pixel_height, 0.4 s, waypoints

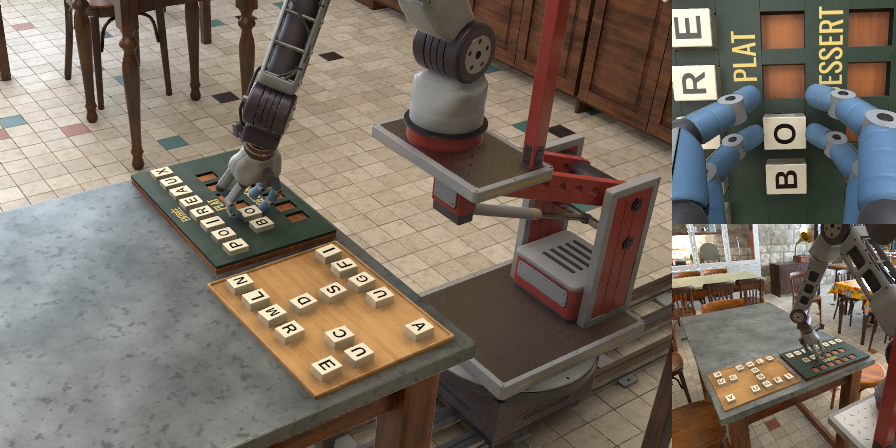R -135 895 1537, -20 93 32, 84 -1 55, 34, tips 18 -25 146, 18 25 146, -18 26 147, -18 -25 146. Base. Camera 936, 2 52 85, 100 -4 0

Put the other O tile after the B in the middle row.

R245202041500500501505t500497500i500504500m500499499r500500500 B500500500
